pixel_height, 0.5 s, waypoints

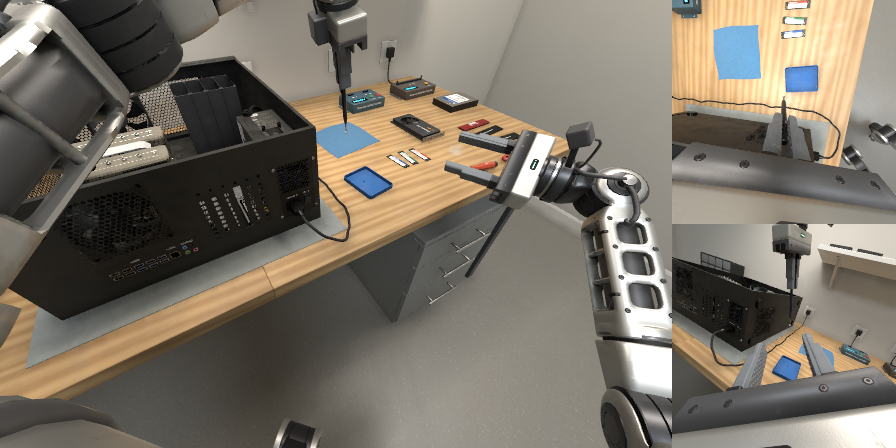R 213 242 409, -83 0 55, 48 -51 72, 50. L 14 165 543, 10 95 29, 37 24 -90, 8. Camera 408, 0 72 70, 100 0 0

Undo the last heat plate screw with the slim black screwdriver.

R459152166500500500500 L358128140492467494492
